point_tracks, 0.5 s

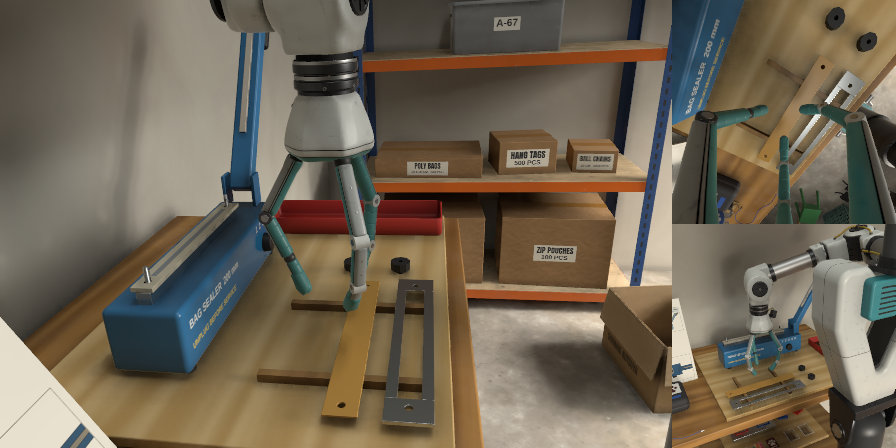R 1 65 575, 5 93 36, 99 1 -16, 55, tips 0 -34 199, 29 17 200, -30 17 200. Base. Camera 349, -6 -93 -36
0: (330.2, 175.9, 0.531)
1: (301.6, 283.1, 0.581)
2: (371.5, 285.2, 0.569)
3: (0.000, -0.034, 0.199)
4: (0.029, 0.017, 0.200)
5: (-0.030, 0.017, 0.200)
base: (0.000, 0.000, 0.000)

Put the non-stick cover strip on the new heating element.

0: (357.4, 208.8, 0.530)
1: (326.7, 313.6, 0.580)
2: (397.5, 316.1, 0.568)
4: (0.030, 0.017, 0.200)
5: (-0.029, 0.017, 0.199)
